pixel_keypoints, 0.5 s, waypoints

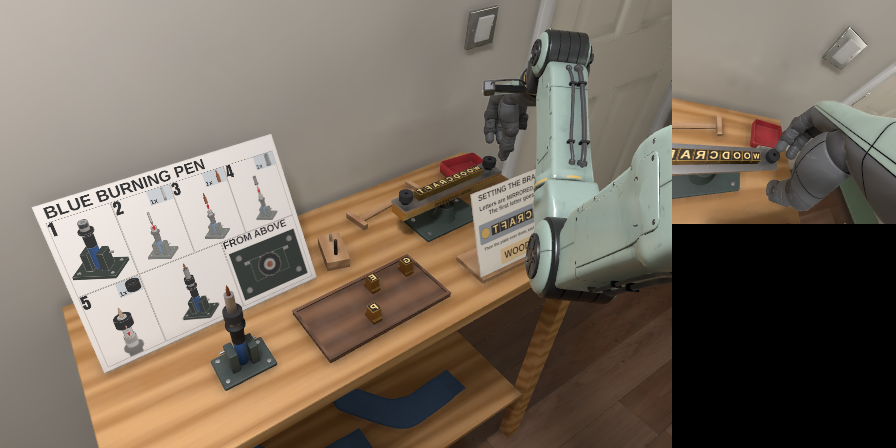R 330 -163 1012, 2 76 65, 0 -65 76, 43, tips 19 25 148, 31 87 150, 8 87 150, -13 48 79. Base. Camera 1532, -2 -77 -63

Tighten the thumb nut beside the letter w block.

R675293484667389486660367482t500500500i500500500m500501500r500500500
